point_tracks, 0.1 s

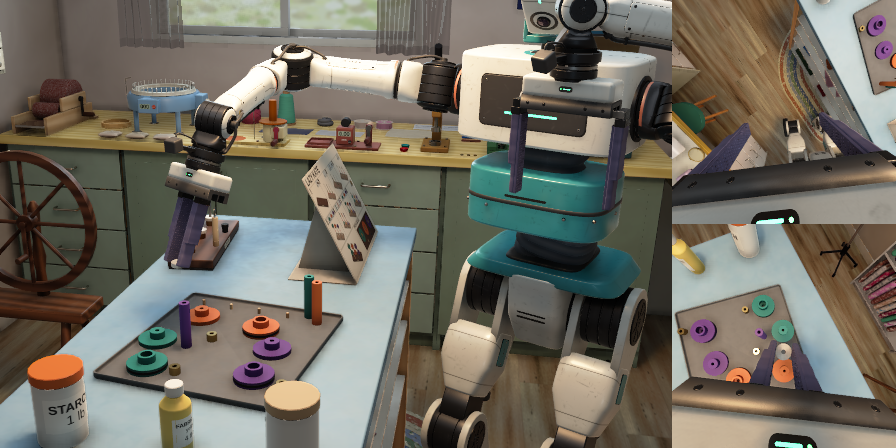R -286 62 1418, -27 96 3, -72 -22 66, 28. L 327 -47 1138, -1 95 32, -81 -20 55, 128. Base. Camera 1419, 1 -95 -32
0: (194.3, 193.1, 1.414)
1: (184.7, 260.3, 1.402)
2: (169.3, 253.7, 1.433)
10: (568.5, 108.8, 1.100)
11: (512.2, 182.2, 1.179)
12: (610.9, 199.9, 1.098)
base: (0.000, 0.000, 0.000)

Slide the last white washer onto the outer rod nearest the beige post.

0: (193.8, 180.7, 1.454)
1: (178.3, 243.6, 1.455)
2: (173.0, 240.7, 1.470)
10: (568.4, 108.7, 1.100)
11: (512.2, 182.2, 1.179)
12: (610.9, 199.8, 1.097)
